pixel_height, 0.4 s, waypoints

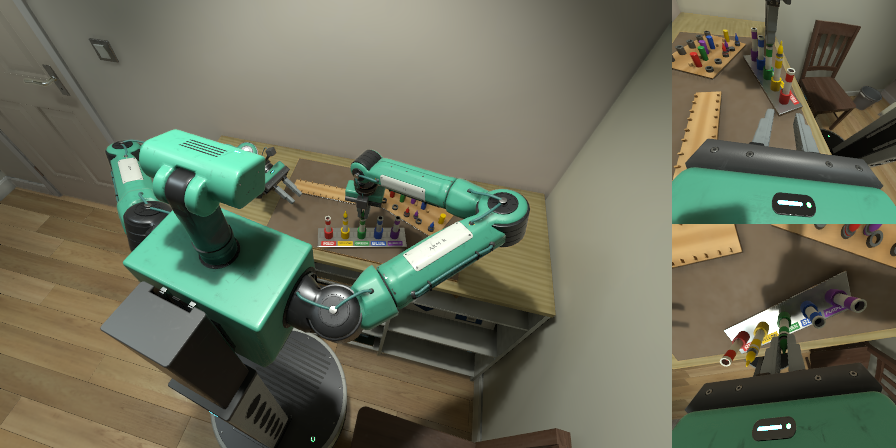R 76 897 708, 0 100 0, 96 0 -27, 11. L -151 909 794, 74 44 -51, -56 0 -83, 30. Base. Camera 1044, -1 80 60, 100 1 0

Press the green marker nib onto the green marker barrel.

R362215134500500499489 L294196135500500500500 B500500500
